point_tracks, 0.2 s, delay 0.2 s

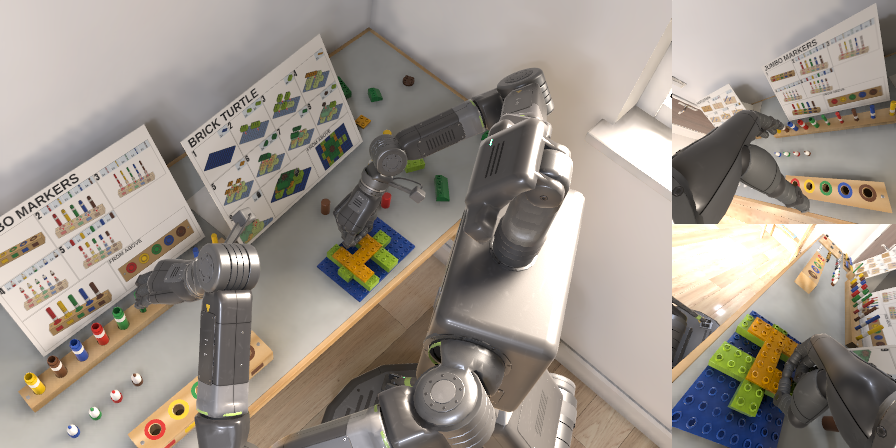R 50 35 1670, 2 55 84, -69 61 -38, 0, tips 18 38 102, 20 51 101, 7 43 67, -10 40 60, -21 40 54. L -253 123 1235, -4 53 85, 95 29 -14, 96, tips 15 12 123, 21 -106 124, 4 -106 125, -13 -107 122, -28 -104 102. Base. Camera 1455, 4 -53 -85
0: (357.8, 208.6, 1.570)
1: (360.4, 236.1, 1.674)
2: (354.3, 241.5, 1.666)
3: (0.018, 0.038, 0.102)
4: (0.020, 0.051, 0.101)
5: (0.007, 0.043, 0.067)
6: (-0.010, 0.040, 0.060)
7: (-0.021, 0.040, 0.054)
10: (171.8, 261.9, 1.134)
11: (215.0, 307.6, 1.227)
12: (150.7, 286.7, 1.243)
13: (0.015, 0.012, 0.123)
14: (0.021, -0.106, 0.124)
15: (0.004, -0.106, 0.125)
16: (-0.013, -0.107, 0.122)
17: (-0.028, -0.104, 0.102)
base: (0.000, 0.000, 0.000)

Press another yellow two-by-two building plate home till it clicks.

0: (360.1, 201.8, 1.555)
1: (364.5, 228.4, 1.661)
2: (355.6, 236.6, 1.650)
3: (0.017, 0.029, 0.106)
4: (0.017, 0.065, 0.108)
5: (0.006, 0.043, 0.073)
6: (-0.010, 0.041, 0.065)
7: (-0.021, 0.039, 0.059)
10: (171.6, 260.0, 1.135)
11: (214.8, 305.9, 1.229)
12: (150.6, 285.0, 1.245)
